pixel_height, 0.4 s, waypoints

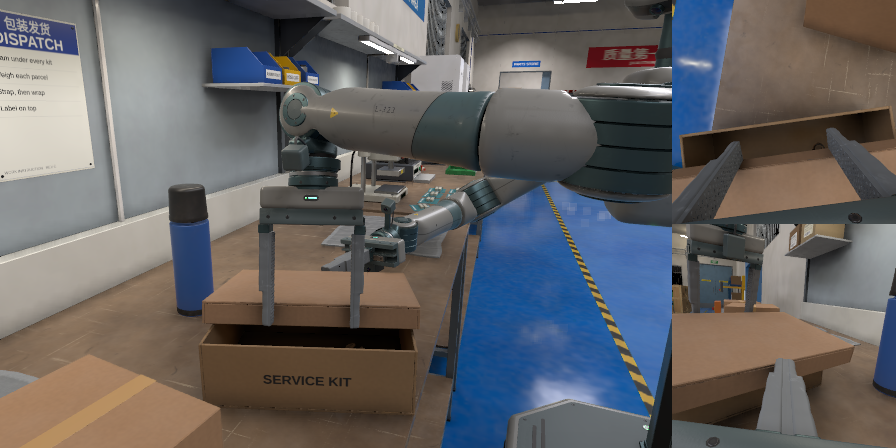R -10 294 772, -62 4 -79, -78 10 62, 0. L -31 264 532, -1 97 -24, -100 0 5, 100. Camera 383, 0 26 97, 100 0 0

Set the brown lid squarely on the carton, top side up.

R329261120513499500500 L308325121514500500499
